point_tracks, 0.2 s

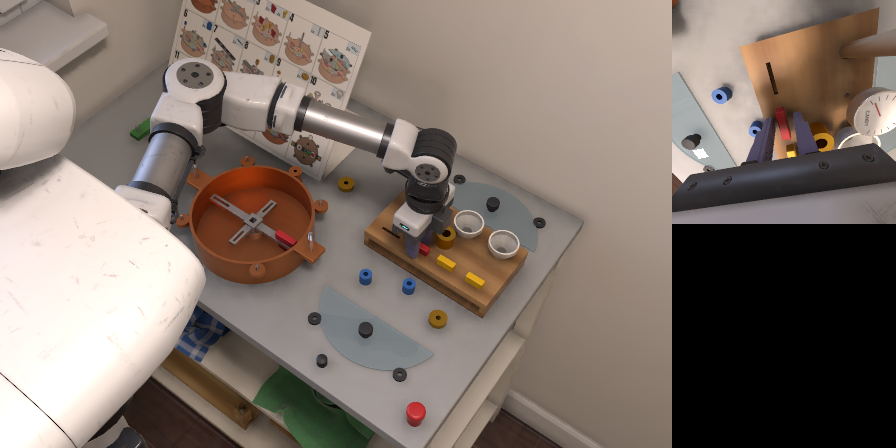R 142 34 1325, 0 61 79, 62 -62 48, 27. Base. Camera 1949, 1 -61 -80
0: (424.5, 198.8, 1.229)
1: (409.9, 251.7, 1.313)
2: (425.3, 234.4, 1.336)
base: (0.000, 0.000, 0.000)

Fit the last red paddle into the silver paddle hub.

0: (424.4, 199.0, 1.229)
1: (409.9, 251.8, 1.313)
2: (425.4, 234.6, 1.336)
